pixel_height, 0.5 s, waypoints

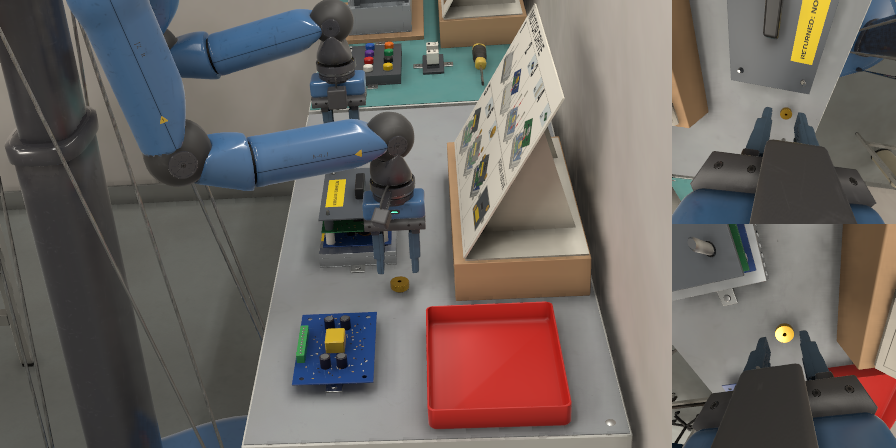R 16 936 1531, 0 100 0, 100 0 -6, 44. L -63 853 1837, 1 100 0, -100 1 6, 34. Base. Camera 987, -4 49 87, 100 9 0

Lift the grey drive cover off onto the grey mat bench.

R397262051 L356164134499500500500 B500500500
